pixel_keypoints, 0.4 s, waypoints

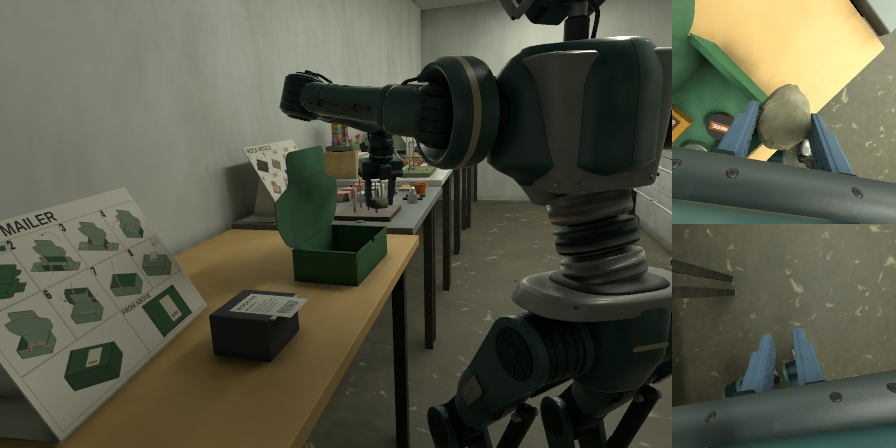R 560 -76 1264, 6 90 43, 100 -6 -1, 20. L 119 -63 1267, 1 90 43, 98 -10 20, 51. Base. Camera 393, -6 -97 -24

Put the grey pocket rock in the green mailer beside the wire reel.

R708394500 L544402500552463499532466501 B515472568
